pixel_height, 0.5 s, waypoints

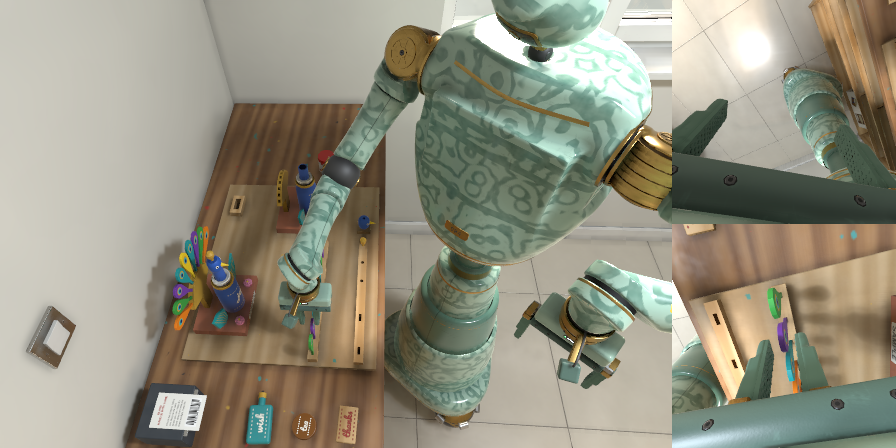R -111 974 453, -1 100 -8, -100 0 7, 24. L 321 739 270, 0 100 0, -70 0 71, 110. Base. Camera 1126, -4 80 60, 100 5 0

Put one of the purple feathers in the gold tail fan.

R311331078500500500500 L553354387 B500500500
